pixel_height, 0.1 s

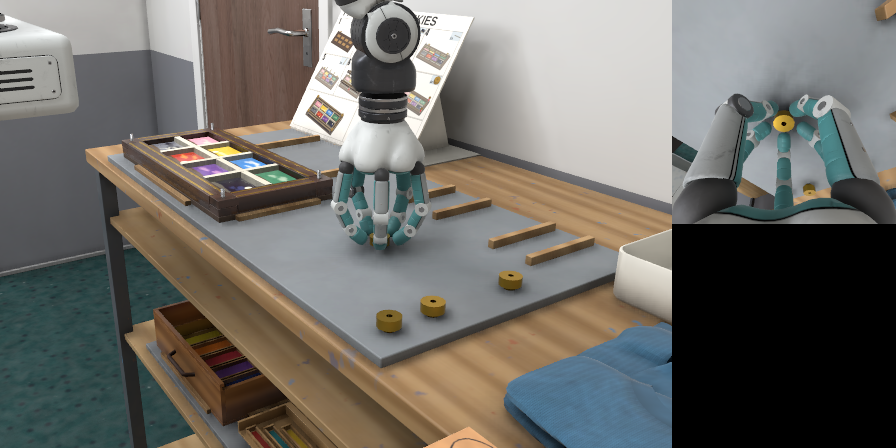R 56 335 853, 0 100 0, 55 0 -84, 34, tips 0 -25 147, 23 -8 146, 15 20 146, -15 20 146, -24 -7 147. Base. Camera 369, 0 36 93, 100 0 0

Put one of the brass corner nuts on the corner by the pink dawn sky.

R379234029500500500501i500500500m500500500r500500500l500500500
